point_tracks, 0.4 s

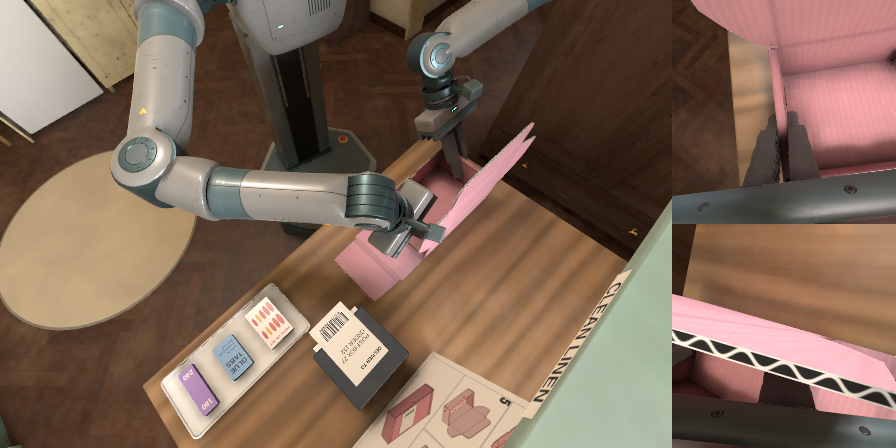R 194 21 656, 57 21 80, -53 83 16, 0. L 284 -122 713, 43 72 54, -74 63 -25, 9. Base. Camera 633, -6 -44 -89
0: (405.6, 220.9, 0.560)
1: (430.5, 229.0, 0.654)
2: (425.0, 236.9, 0.657)
10: (447.3, 122.0, 0.648)
11: (455.5, 173.1, 0.709)
12: (463.7, 165.6, 0.717)
base: (0.000, 0.000, 0.000)

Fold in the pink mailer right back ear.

0: (407.5, 187.6, 0.493)
1: (419.4, 211.6, 0.598)
2: (412.5, 219.4, 0.597)
10: (447.2, 122.2, 0.649)
11: (455.7, 172.9, 0.710)
12: (463.1, 166.1, 0.717)
